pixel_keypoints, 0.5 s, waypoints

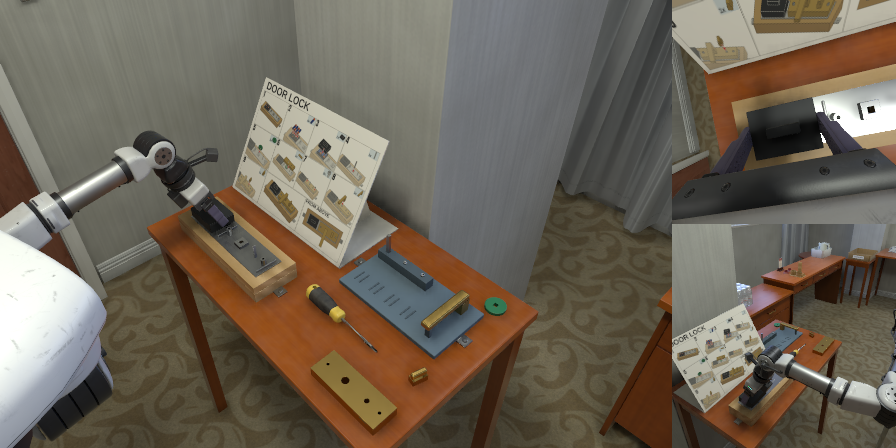R -289 -30 1263, 33 52 79, 65 47 -59, 85. Base. Camera 865, -4 -76 -65

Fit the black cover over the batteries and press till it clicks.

R347434500365466498386494503 B500500500
